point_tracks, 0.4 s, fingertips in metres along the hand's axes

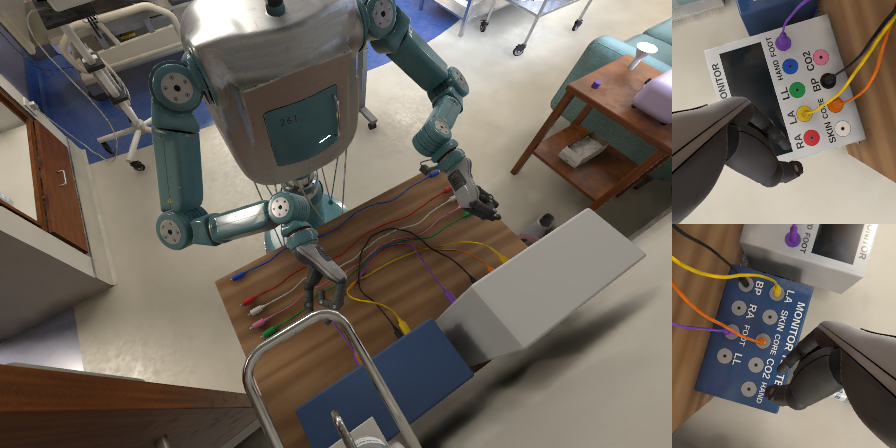R -31 180 611, -19 98 -4, 93 17 -31, 10, tips 16 29 125, 15 65 126, 7 43 74. L 367 -33 720, 87 42 25, 19 -76 62, 11, tips 15 -29 124, 15 -65 126, 7 -43 74. Base. Camera 1582, -3 -50 -86
0: (330.8, 254.2, 0.616)
1: (312.0, 312.2, 0.616)
2: (326.1, 316.3, 0.606)
3 thumb: (0.016, 0.029, 0.125)
4 index: (0.015, 0.065, 0.126)
5 middle: (0.007, 0.043, 0.074)
10: (452.9, 185.7, 0.690)
11: (492.4, 204.0, 0.730)
12: (494.1, 213.7, 0.711)
13 thumb: (0.015, -0.029, 0.124)
14 index: (0.015, -0.065, 0.126)
15 middle: (0.007, -0.043, 0.074)
base: (0.000, 0.000, 0.000)

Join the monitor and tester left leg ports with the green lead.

0: (319.1, 263.2, 0.617)
1: (287.7, 313.6, 0.625)
2: (298.7, 321.6, 0.611)
3 thumb: (0.015, 0.029, 0.125)
4 index: (0.015, 0.064, 0.126)
5 middle: (0.007, 0.044, 0.074)
10: (449.7, 189.6, 0.697)
11: (485.6, 197.1, 0.752)
12: (491.4, 206.0, 0.731)
